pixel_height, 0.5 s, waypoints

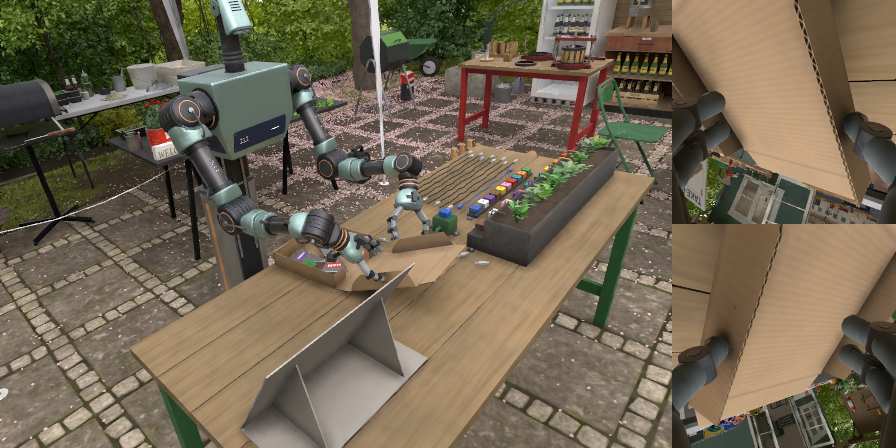R 65 713 1049, 65 71 27, -4 -32 95, 81, tips 0 -49 145, 12 49 147, -12 49 147. L 172 714 1191, -8 71 -70, 92 31 22, 84, tips 0 52 146, 12 -49 147, -12 -48 147. Base. Camera 832, -4 48 88, 100 8 0

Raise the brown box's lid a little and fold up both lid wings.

R383256149562556526483t500507501i500500500m500500500 L414228148507445567482t500488500i500501500m500500500 B500500500
